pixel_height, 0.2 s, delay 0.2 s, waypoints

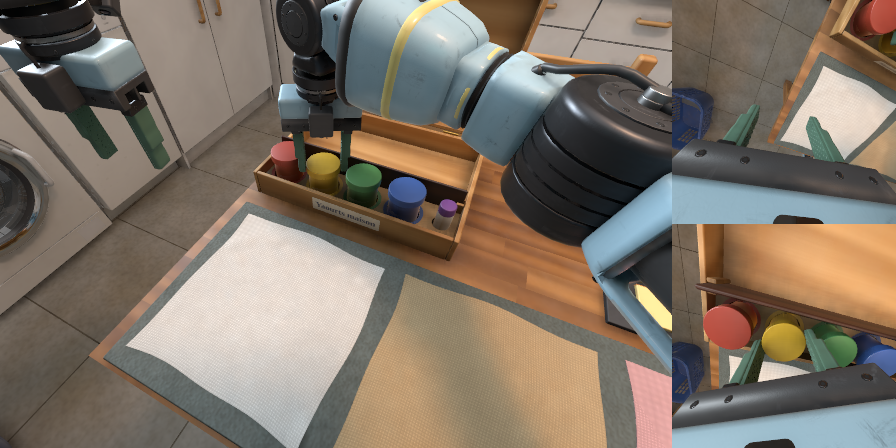R -21 327 407, 0 100 0, 100 0 3, 57. L -248 233 311, 0 100 0, 97 0 -26, 66. Base. Head 0 50. Camera 407, 0 77 64, 100 0 0

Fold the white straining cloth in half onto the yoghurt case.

R322159085500501500506 L131151173 B500500500
